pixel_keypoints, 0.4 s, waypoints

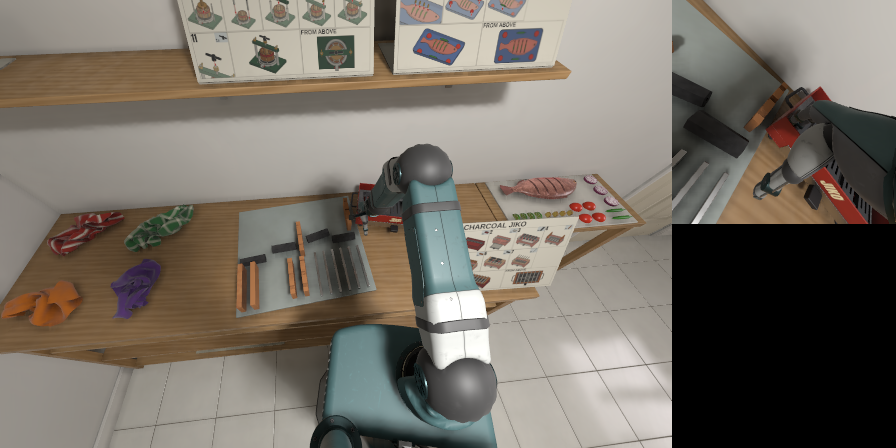R 114 -5 1030, 2 69 73, -10 -72 69, 96, tips 15 -8 124, 20 109 123, 4 103 125. Base. Head 7 55. Camera 953, 0 -57 -82

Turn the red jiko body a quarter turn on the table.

R532482466532529470528500465t500500500i501487504m500497500 B500500500
